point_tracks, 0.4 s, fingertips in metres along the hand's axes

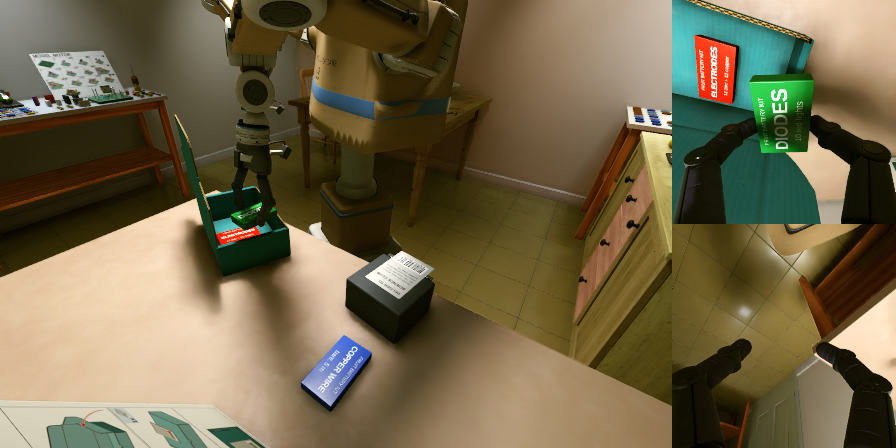R -267 -257 1006, -19 82 53, -1 54 -84, 64, tips 0 -40 146, 0 40 147. L -174 -21 643, -13 89 43, 74 38 -56, 45, tips 0 30 146, 0 -31 146. Base. Camera 465, 2 -84 -54
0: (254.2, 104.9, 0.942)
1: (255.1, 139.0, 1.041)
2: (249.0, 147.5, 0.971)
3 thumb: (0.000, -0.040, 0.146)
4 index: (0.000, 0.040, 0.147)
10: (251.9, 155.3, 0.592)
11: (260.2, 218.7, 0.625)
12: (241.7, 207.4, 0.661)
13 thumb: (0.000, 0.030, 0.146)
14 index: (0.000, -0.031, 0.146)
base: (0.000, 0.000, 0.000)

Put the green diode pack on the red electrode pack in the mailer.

0: (254.1, 104.9, 0.943)
1: (255.0, 139.0, 1.042)
2: (248.9, 147.5, 0.971)
3 thumb: (0.000, -0.041, 0.146)
4 index: (0.000, 0.040, 0.146)
10: (236.1, 150.9, 0.659)
11: (239.2, 207.1, 0.696)
12: (231.9, 198.1, 0.731)
13 thumb: (0.000, 0.022, 0.144)
14 index: (0.000, -0.018, 0.143)
